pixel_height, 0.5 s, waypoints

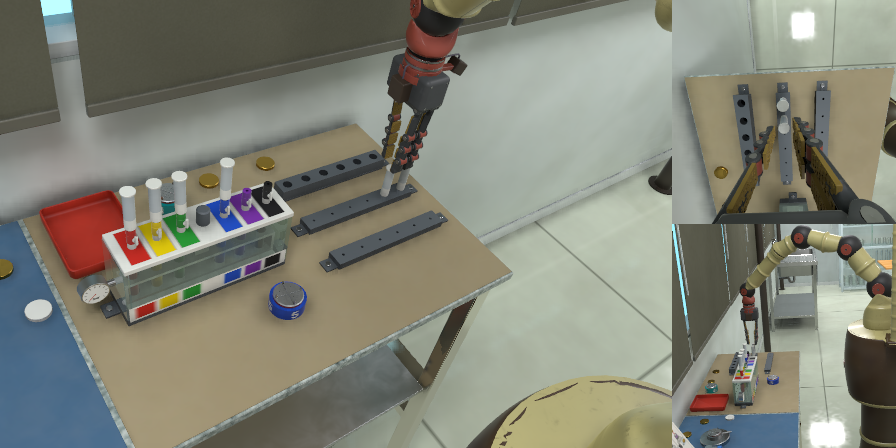R 220 671 892, 0 100 0, 58 0 -82, 28. Camera 782, 11 69 71, 99 -16 0

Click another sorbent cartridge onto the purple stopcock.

R391166081
